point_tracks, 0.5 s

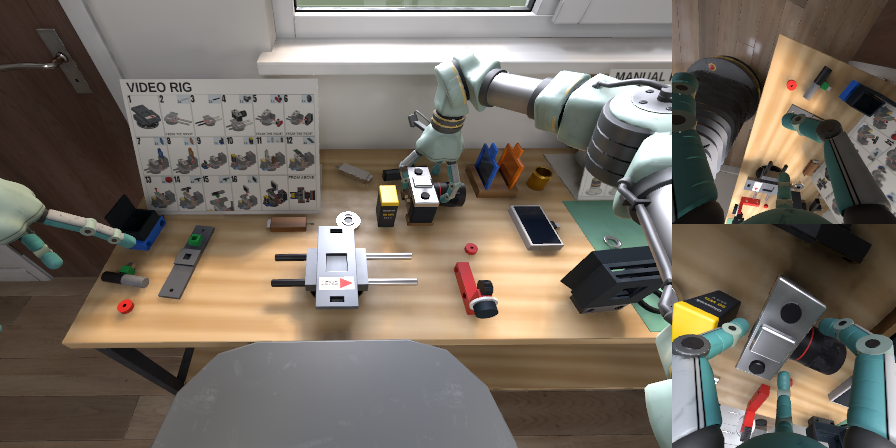R 213 -94 714, 0 65 76, 100 0 0, 87, tips 0 -52 147, 45 26 146, -44 25 146. L -404 57 445, 0 65 76, -78 -48 41, 120, tips 0 6 145, 86 -49 137, -86 -49 138. Base. Head -1 49. Camera 566, 0 -65 -76
0: (441.1, 137.6, 0.623)
1: (404.3, 182.4, 0.714)
2: (451.0, 182.3, 0.714)
3: (0.000, -0.052, 0.147)
4: (0.045, 0.026, 0.146)
5: (-0.044, 0.025, 0.146)
10: (-18.9, 204.9, 0.354)
11: (34.8, 238.4, 0.473)
12: (74.8, 290.7, 0.416)
13: (0.000, 0.006, 0.145)
14: (0.086, -0.049, 0.137)
15: (-0.086, -0.049, 0.138)
base: (0.000, 0.000, 0.000)
head: (-0.018, 0.860)

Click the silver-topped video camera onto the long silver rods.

0: (439.3, 144.4, 0.635)
1: (403.1, 187.6, 0.726)
2: (449.3, 187.5, 0.726)
5: (-0.045, 0.025, 0.147)
10: (-19.4, 204.8, 0.353)
11: (34.4, 238.4, 0.473)
12: (74.4, 290.7, 0.416)
14: (0.087, -0.050, 0.137)
